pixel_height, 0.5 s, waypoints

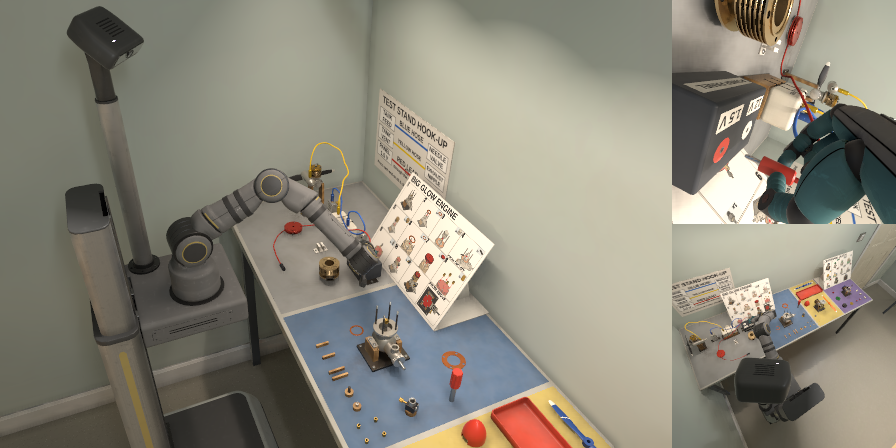R 130 1001 1327, 62 49 62, -70 -2 71, 1, tips 15 28 90, 15 47 92, 5 37 53. Base. Camera 1108, 1 57 82, 100 -2 0

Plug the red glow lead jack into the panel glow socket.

R371249094500500500499t502512494i503488493m500500500 B500500500
